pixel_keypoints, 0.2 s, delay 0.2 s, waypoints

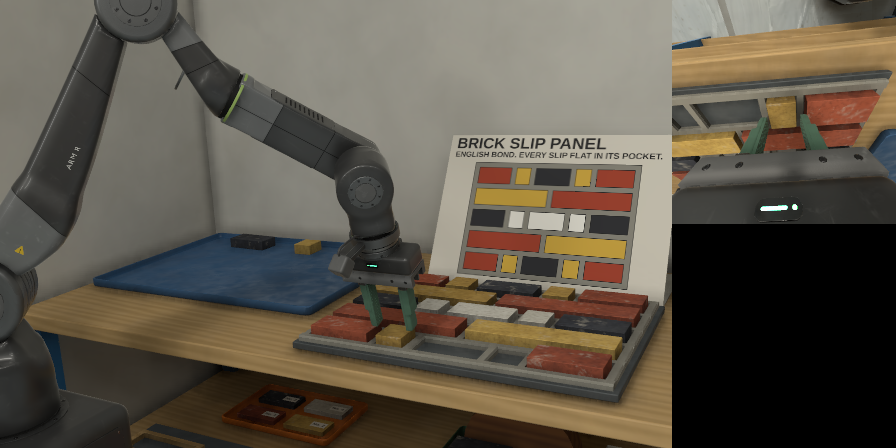R 84 138 1131, 21 87 45, -86 -5 51, 46. Base. Camera 440, -6 -97 -22

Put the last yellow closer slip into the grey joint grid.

R526490556559594555522587553
